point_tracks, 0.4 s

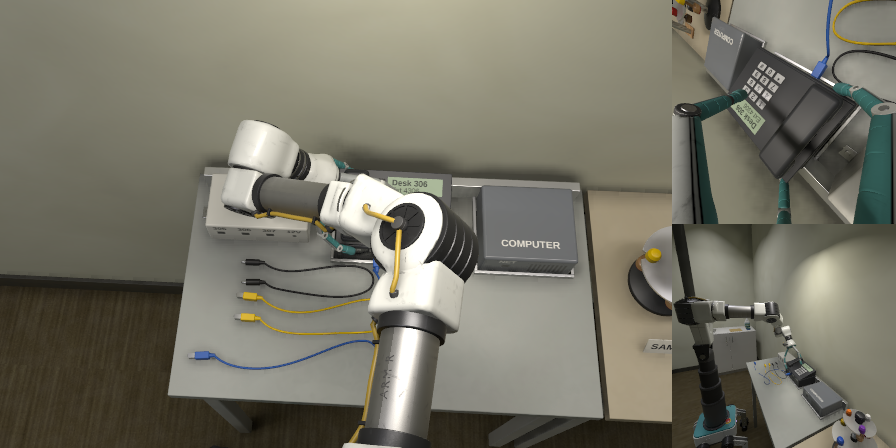R 66 -30 1273, 63 29 72, -78 16 61, 144, tips 0 -68 200, 75 43 197, -69 41 198. Base. Camera 1248, -1 -40 -92
0: (329.6, 184.5, 1.186)
1: (409.5, 198.2, 1.222)
2: (336.5, 213.6, 1.323)
3: (0.000, -0.068, 0.200)
4: (0.075, 0.043, 0.197)
5: (-0.069, 0.041, 0.198)
base: (0.000, 0.000, 0.000)

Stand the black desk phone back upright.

0: (329.7, 184.6, 1.187)
1: (405.6, 199.5, 1.228)
2: (340.1, 212.6, 1.319)
3: (0.000, -0.094, 0.200)
4: (0.034, 0.050, 0.206)
5: (-0.041, 0.044, 0.207)
